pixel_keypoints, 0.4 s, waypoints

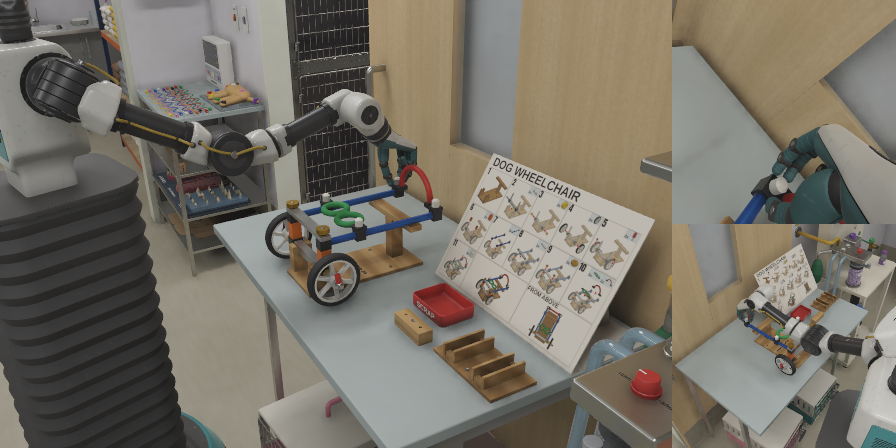R 149 -112 1575, 12 92 39, 75 -34 57, 23, tips 15 27 124, 24 65 126, 6 65 126, -10 41 66, -22 39 60. Base. Camera 734, -5 -91 -42

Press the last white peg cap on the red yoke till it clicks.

R555360500555433502563428498t500506500i500490500m500493500r500500500l500500500 B500500500
